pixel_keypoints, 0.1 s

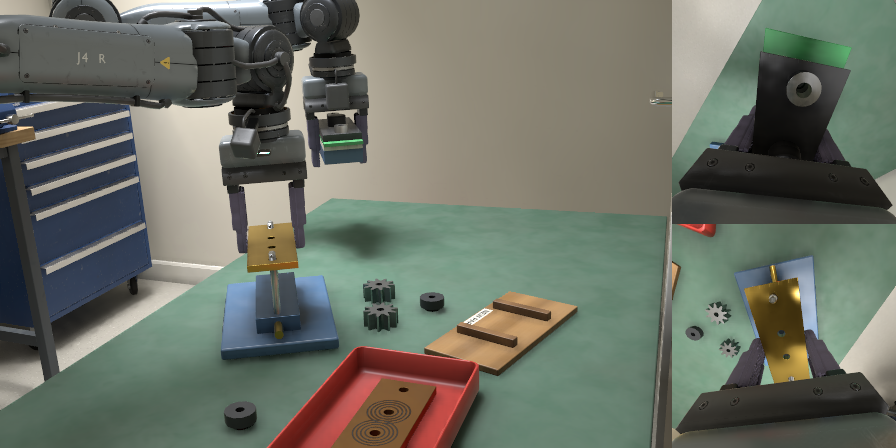R -77 16 890, 6 95 29, -99 9 -7, 56. L 5 -104 1158, 6 95 29, 99 -9 8, 60. Base. Camera 1237, -6 -95 -29

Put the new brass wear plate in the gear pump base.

R426376502463521501409529502 L497278500525392499480398500 B500500500
